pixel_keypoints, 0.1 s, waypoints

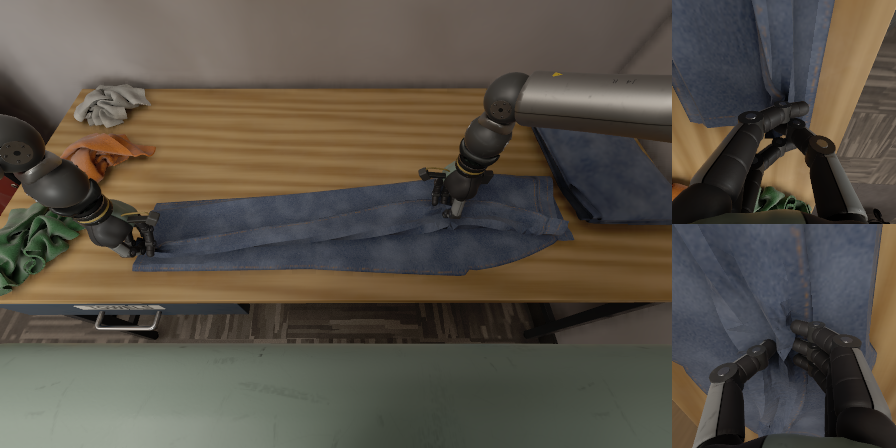R 274 -43 743, 0 50 87, 1 -87 50, 16, tips 0 -18 145, 23 16 147, 0 16 147, -23 18 147. L -430 51 664, 0 49 87, -1 87 -49, 0, tips 0 -5 142, 23 16 138, 0 -18 152, -23 15 138. Base. Head 0 60. Camera 1431, 0 -49 -87

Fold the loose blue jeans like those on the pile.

R626427501608478506607468495t500507500i500494500m500494500r500494500 L272492502306539501308527501t500479483i500500500m500536484r500499500 B500500500 E499499
